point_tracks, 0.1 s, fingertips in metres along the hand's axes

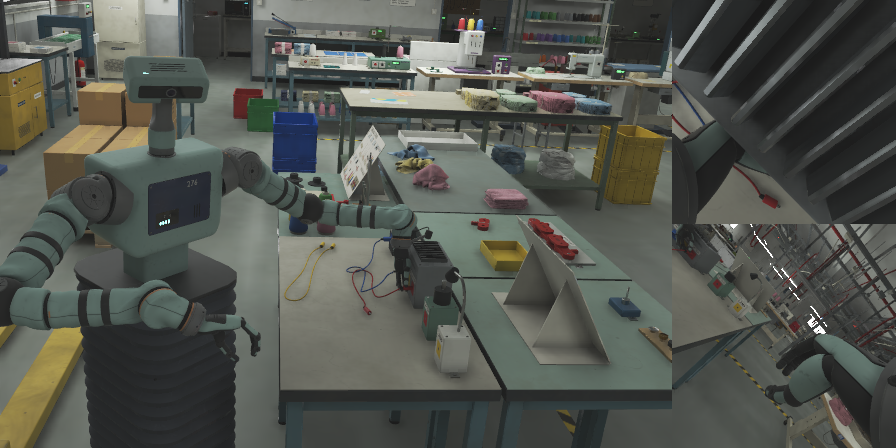R -184 258 1339, 38 86 35, 91 -41 2, 25, tips 12 21 104, 18 59 105, 4 58 105. L 210 185 2016, 7 82 -57, 17 -57 -80, 5, tips 12 -35 102, 18 -53 106, 3 -52 106. Base. Camera 914, 5 -94 -34
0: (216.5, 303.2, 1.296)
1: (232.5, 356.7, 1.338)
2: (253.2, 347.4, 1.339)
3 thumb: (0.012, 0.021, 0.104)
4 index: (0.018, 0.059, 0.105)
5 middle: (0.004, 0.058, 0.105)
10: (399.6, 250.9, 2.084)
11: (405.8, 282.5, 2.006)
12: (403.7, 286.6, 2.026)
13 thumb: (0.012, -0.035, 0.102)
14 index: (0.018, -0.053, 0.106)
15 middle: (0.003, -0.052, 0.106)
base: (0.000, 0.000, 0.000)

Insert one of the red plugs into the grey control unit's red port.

0: (217.3, 303.5, 1.296)
1: (233.2, 357.0, 1.338)
2: (253.8, 347.7, 1.339)
3 thumb: (0.013, 0.020, 0.104)
5 middle: (0.004, 0.059, 0.105)
10: (400.0, 250.9, 2.083)
11: (406.2, 282.8, 2.007)
12: (404.6, 286.2, 2.023)
13 thumb: (0.021, -0.077, 0.067)
14 index: (0.016, -0.015, 0.082)
15 middle: (0.004, -0.030, 0.094)
